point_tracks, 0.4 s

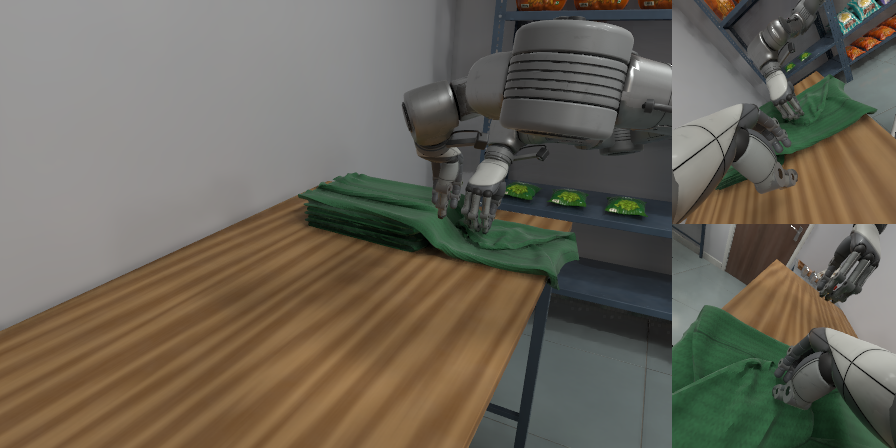R 340 3 1177, -2 94 34, -67 24 -71, 11, tips 16 37 134, 25 63 135, 6 64 135, -11 65 132. L 211 -35 986, 3 91 42, -40 39 -83, 35, tips 14 -25 134, 25 -76 136, 7 -76 136, -11 -77 131. Base. Camera 475, 0 -93 -36
0: (490.1, 173.1, 1.136)
1: (486.7, 222.7, 1.188)
2: (480.5, 225.9, 1.166)
3: (0.016, 0.037, 0.134)
4: (0.025, 0.063, 0.135)
5: (0.006, 0.064, 0.135)
6: (-0.011, 0.065, 0.132)
10: (449.3, 143.7, 0.936)
11: (442.0, 210.0, 0.963)
12: (448.3, 199.5, 1.009)
13: (0.014, -0.025, 0.134)
14: (0.025, -0.076, 0.136)
15: (0.007, -0.076, 0.136)
16: (-0.011, -0.077, 0.131)
base: (0.000, 0.000, 0.000)

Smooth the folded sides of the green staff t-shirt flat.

0: (502.8, 173.9, 1.146)
1: (499.0, 223.1, 1.198)
2: (493.0, 226.3, 1.176)
3: (0.017, 0.037, 0.134)
4: (0.025, 0.064, 0.136)
10: (449.8, 143.4, 0.936)
11: (442.4, 209.8, 0.963)
12: (448.7, 199.3, 1.009)
13: (0.015, -0.026, 0.134)
15: (0.007, -0.077, 0.136)
